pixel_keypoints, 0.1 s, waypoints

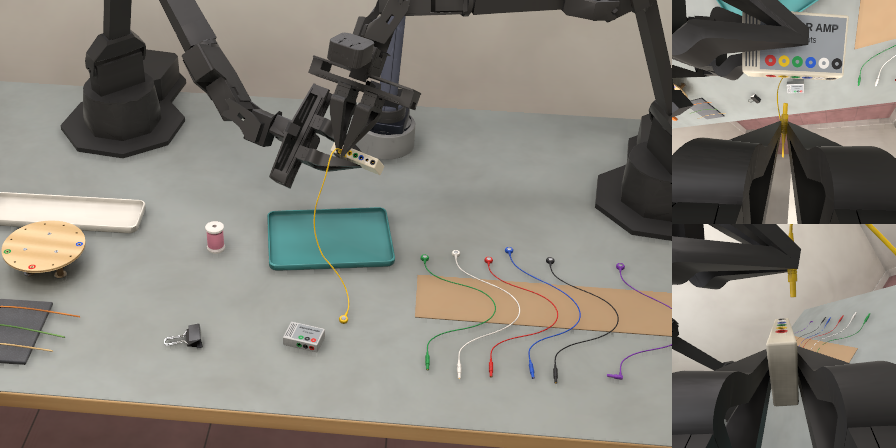R 29 -92 1499, 87 39 -30, -42 90 -7, 14. L 9 -104 1428, -33 94 11, 88 35 -33, 5. Camera 1005, 1 -80 -60

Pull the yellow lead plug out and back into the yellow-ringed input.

R446356499522390498515414499 L534258506511388507498381506
